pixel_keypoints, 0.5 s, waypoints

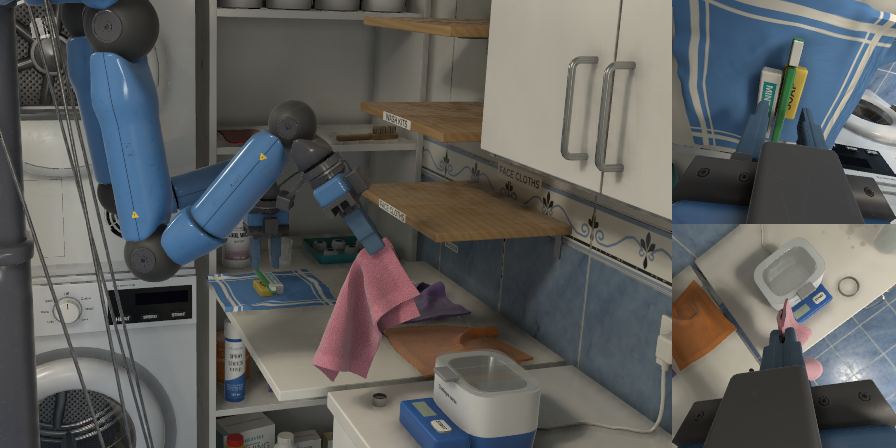R 60 30 1426, 56 82 11, -16 24 -96, 4. L -160 88 2074, -3 97 25, -93 6 -35, 35. Base. Camera 677, 3 -97 -25

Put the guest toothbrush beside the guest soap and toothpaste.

R494433500538524498536529502 L425464500411543496436537504 B500500500
